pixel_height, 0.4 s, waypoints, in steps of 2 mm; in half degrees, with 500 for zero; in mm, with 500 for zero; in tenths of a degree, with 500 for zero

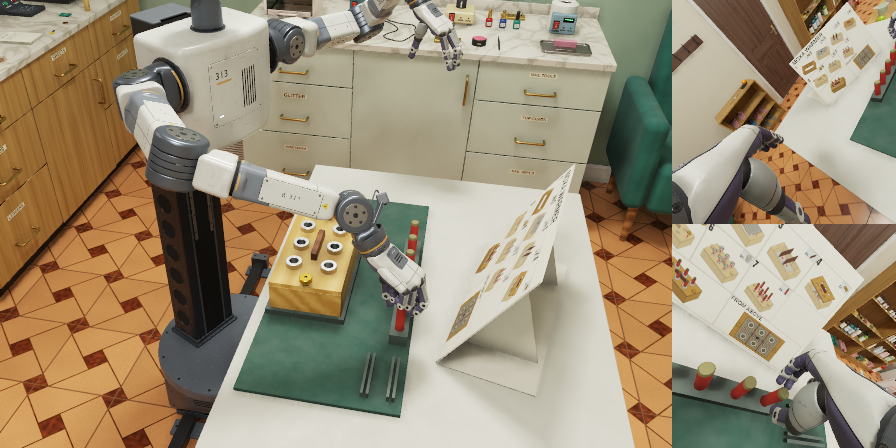R 141 853 928, 0 100 0, 90 0 -43, 29, tips 15 25 124, 23 68 126, 6 69 125, -10 40 66, -22 39 59. L 254 617 1590, 0 100 0, -78 0 62, 96, tips 15 12 123, 21 -106 124, 4 -106 125, -13 -107 122, -28 -104 102. Base. Camera 1810, 1 58 81, 100 -2 0

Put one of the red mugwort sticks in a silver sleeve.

R400303479500501500482t500509500i500492500m500491500r500500500l501500500 L430059596
